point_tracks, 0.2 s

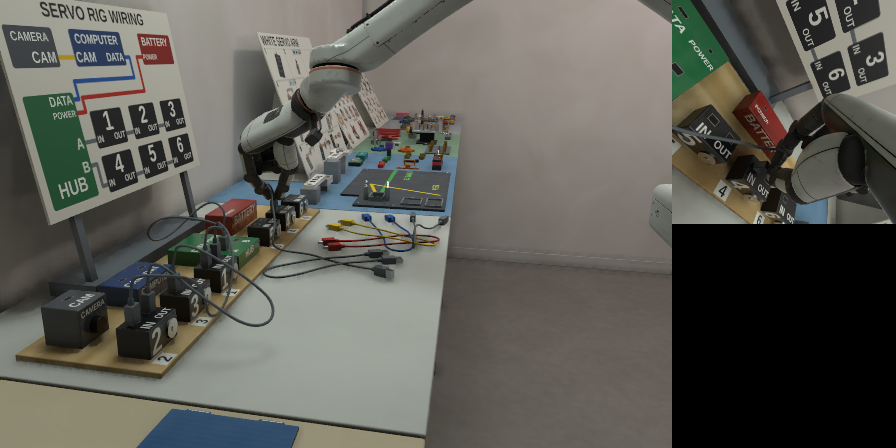R -119 -69 1158, 6 71 70, -98 -10 19, 0, tips 28 58 176, 31 79 176, 8 53 98, -14 52 85, -30 52 79. Base. Camera 344, 1 -96 -28
0: (265.8, 139.0, 1.074)
1: (279.4, 188.7, 1.156)
2: (269.8, 187.7, 1.160)
3: (0.028, 0.058, 0.176)
4: (0.031, 0.079, 0.176)
5: (0.008, 0.053, 0.098)
6: (-0.014, 0.052, 0.085)
7: (-0.030, 0.052, 0.079)
base: (0.000, 0.000, 0.000)

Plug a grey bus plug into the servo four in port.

0: (266.5, 142.8, 1.076)
1: (280.5, 192.0, 1.159)
2: (270.9, 191.1, 1.163)
3: (0.031, 0.070, 0.173)
4: (0.030, 0.069, 0.172)
6: (-0.014, 0.051, 0.086)
7: (-0.029, 0.052, 0.079)
